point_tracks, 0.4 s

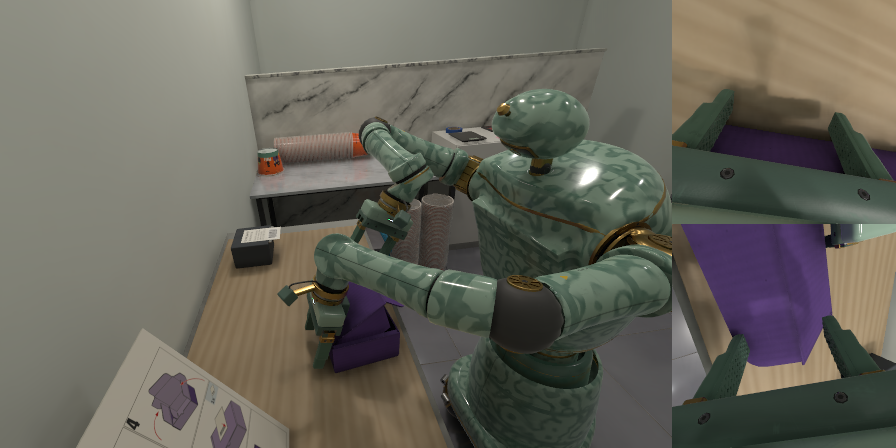R 65 72 738, -43 85 31, -87 -29 -41, 70. L -44 243 664, -23 89 40, -24 -45 86, 90. Base. Camera 567, -6 -88 -47
0: (389.1, 209.5, 0.701)
1: (379.7, 259.6, 0.756)
2: (346.8, 249.6, 0.719)
10: (326.4, 294.7, 0.616)
11: (309.0, 322.0, 0.711)
12: (318.7, 363.4, 0.617)
base: (0.000, 0.000, 0.000)

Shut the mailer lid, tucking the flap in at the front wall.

0: (377.1, 219.0, 0.703)
1: (368.5, 268.2, 0.759)
2: (335.2, 258.7, 0.722)
10: (326.5, 294.9, 0.616)
11: (308.9, 322.2, 0.711)
12: (318.5, 363.6, 0.617)
